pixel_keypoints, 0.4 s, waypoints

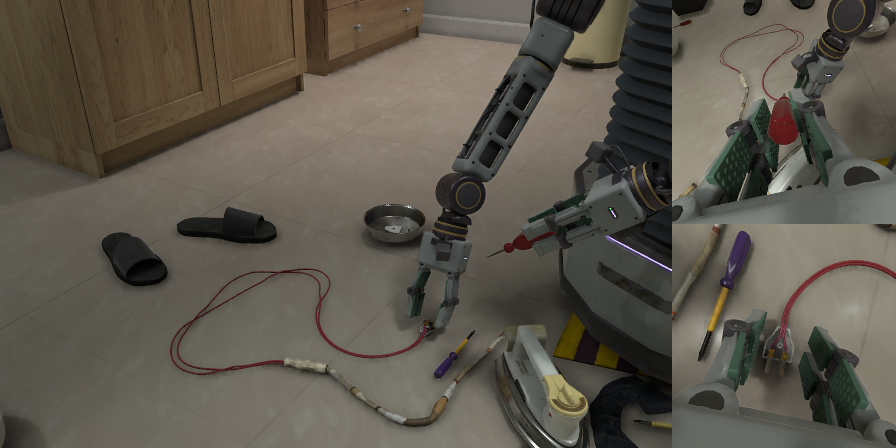R 175 166 1162, -23 97 10, -84 -25 49, 46. L 310 13 920, -64 38 67, 51 -43 74, 23. Camera 756, -2 -87 -49

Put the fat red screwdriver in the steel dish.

R609517486609618486577602487 L781462500707507491703516509
